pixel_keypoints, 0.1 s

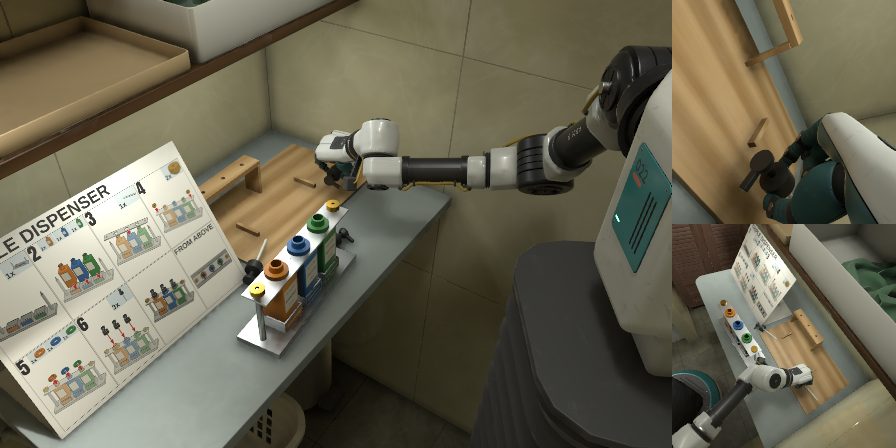R -3 -120 1333, 6 37 93, -90 -38 21, 16, tips 15 25 124, 15 66 125, 6 45 63, -10 42 57, -22 41 51. Base. Camera 808, 0 -77 -63

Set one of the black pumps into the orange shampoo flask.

R491371468496423466488419463t501514497i501487497m500500500r500500500l500501499 B500500500
